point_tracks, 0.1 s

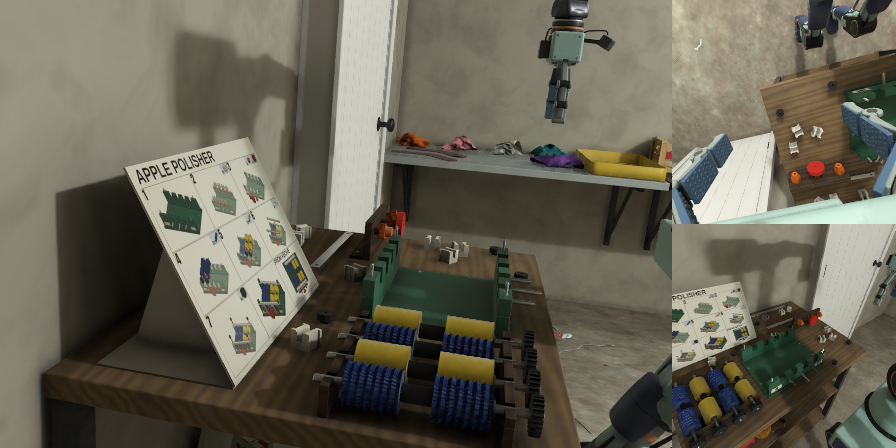R 467 -221 1403, -7 97 23, -21 21 -95, 138. Base. Camera 400, 7 -97 -23
0: (561.3, 62.5, 1.375)
1: (549.1, 117.8, 1.478)
2: (557.0, 122.5, 1.328)
base: (0.000, 0.000, 0.000)

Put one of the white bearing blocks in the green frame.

0: (542.5, 78.8, 1.388)
1: (530.7, 133.1, 1.473)
2: (538.6, 138.1, 1.359)
